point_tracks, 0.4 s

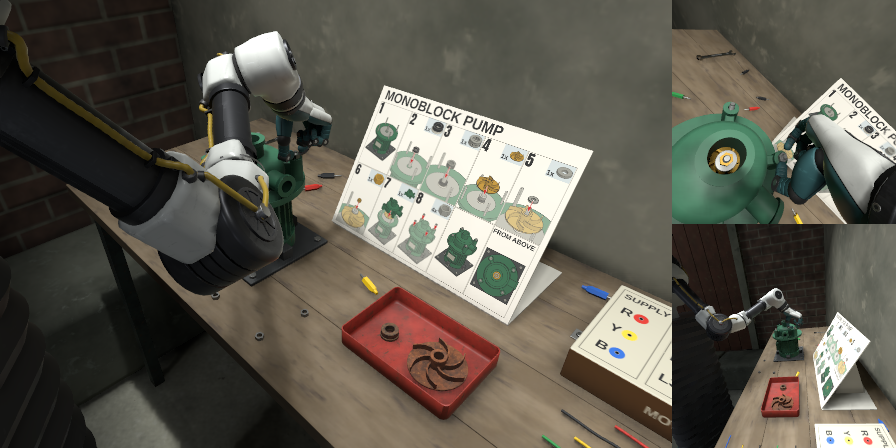R -71 -120 880, -8 82 57, 52 -46 72, 10, tips 17 29 107, 17 65 108, 6 44 69, -10 40 61, -21 40 56. Base. Camera 592, -1 -82 -57
0: (298.3, 92.0, 0.812)
1: (290.9, 159.4, 0.870)
2: (300.6, 153.4, 0.891)
3: (0.017, 0.029, 0.107)
4: (0.017, 0.065, 0.108)
5: (0.006, 0.044, 0.069)
6: (-0.010, 0.040, 0.061)
7: (-0.021, 0.040, 0.056)
base: (0.000, 0.000, 0.000)

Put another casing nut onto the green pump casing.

0: (295.0, 78.9, 0.777)
1: (286.8, 149.9, 0.835)
2: (298.1, 143.5, 0.858)
3: (0.017, 0.027, 0.107)
5: (0.006, 0.043, 0.074)
6: (-0.010, 0.040, 0.066)
7: (-0.021, 0.040, 0.059)
